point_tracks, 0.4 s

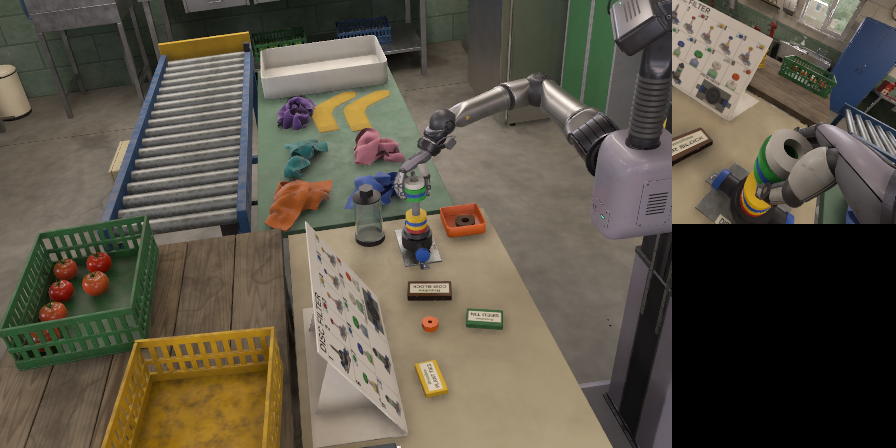R 209 -79 1717, 13 98 16, -99 14 -2, 48, tips 13 8 104, 20 68 105, 5 69 105, -8 36 47. Base. Camera 1093, -10 -82 -56
0: (408.6, 147.8, 1.698)
1: (426.5, 191.2, 1.718)
2: (401.2, 194.7, 1.716)
3: (0.013, 0.008, 0.104)
4: (0.020, 0.068, 0.105)
5: (0.005, 0.069, 0.105)
6: (-0.008, 0.036, 0.047)
base: (0.000, 0.000, 0.000)

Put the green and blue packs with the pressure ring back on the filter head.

0: (409.2, 159.6, 1.718)
1: (424.1, 202.8, 1.738)
2: (404.6, 205.5, 1.736)
3: (0.014, 0.029, 0.101)
4: (0.019, 0.057, 0.104)
5: (0.005, 0.057, 0.103)
